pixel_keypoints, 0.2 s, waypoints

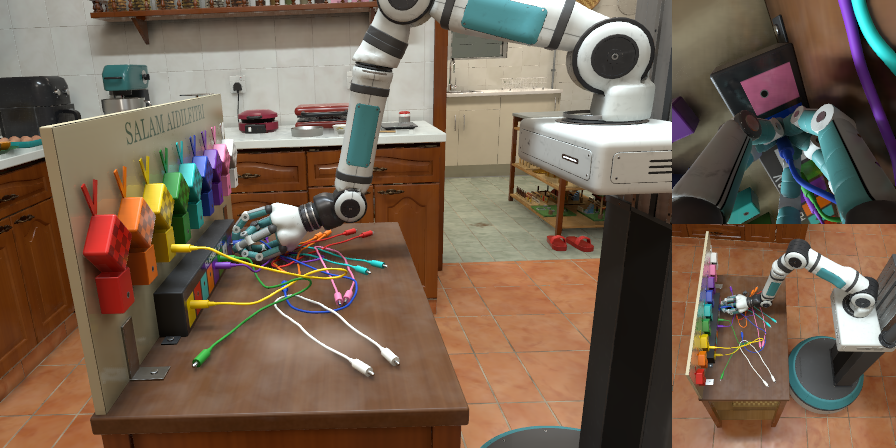R -207 42 1097, -93 34 9, 11 54 -83, 4, tips 0 -6 144, 9 -4 141, 8 6 141, 2 13 144, -11 -5 141. Base. Camera 1184, -4 -96 -28

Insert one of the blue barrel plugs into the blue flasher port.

R452499500400520505400536495t500521484i477509481m483482480r512468473l522510483 B500500500
